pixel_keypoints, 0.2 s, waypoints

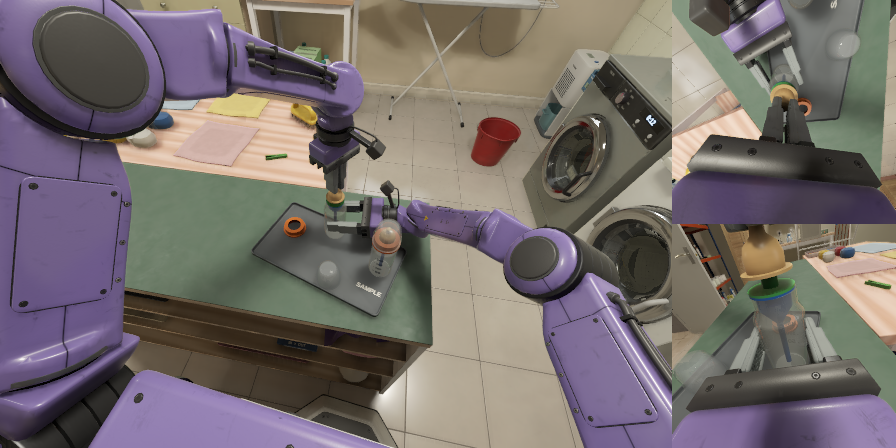R -4 -19 713, -98 -3 20, 15 -78 61, 55. L -2 -88 623, 0 61 79, -71 56 -44, 10. Base. Camera 620, 0 -61 -79

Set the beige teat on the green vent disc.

R545489500495503504500473497 L498376512494448513502440508 B500500500
